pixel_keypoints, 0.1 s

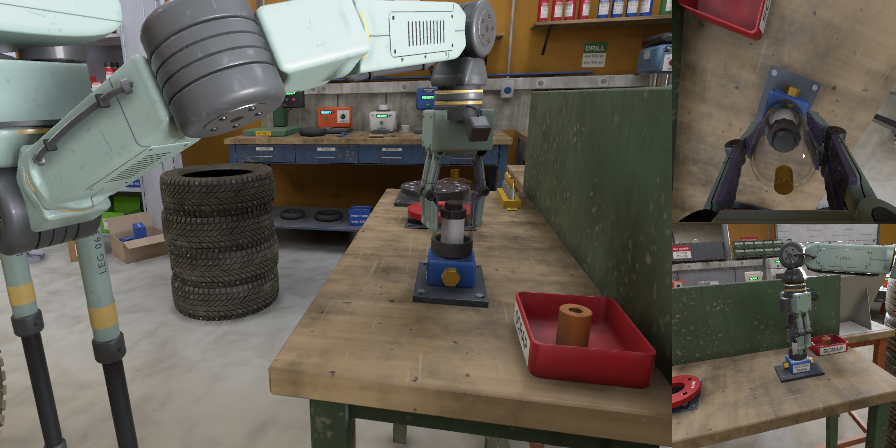R 169 -13 664, 2 96 26, -99 5 -9, 56. Camera 1157, -2 -96 -27

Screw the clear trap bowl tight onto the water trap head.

R619360502639488479591483524
